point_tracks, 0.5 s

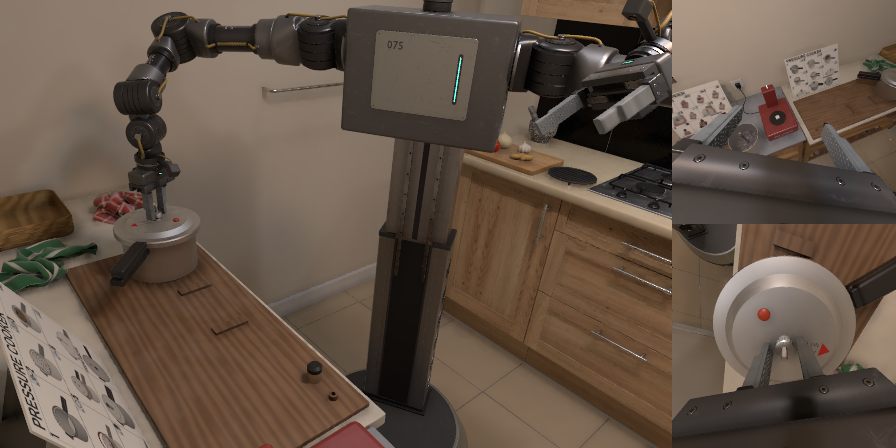R -450 -30 1273, -5 89 45, -38 40 -84, 33. L 309 -131 662, -82 57 -9, -21 -16 96, 110. Base. Camera 1584, 5 -89 -45
0: (150.0, 165.8, 1.219)
1: (162.5, 206.9, 1.296)
2: (148.2, 215.0, 1.251)
10: (641.8, 72.3, 0.672)
11: (541.5, 124.1, 0.725)
12: (608.3, 120.6, 0.599)
base: (0.000, 0.000, 0.000)

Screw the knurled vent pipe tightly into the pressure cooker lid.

0: (149.9, 165.7, 1.219)
1: (158.2, 209.3, 1.281)
2: (152.7, 212.4, 1.264)
10: (641.9, 72.3, 0.672)
11: (541.6, 124.1, 0.724)
12: (608.4, 120.6, 0.599)
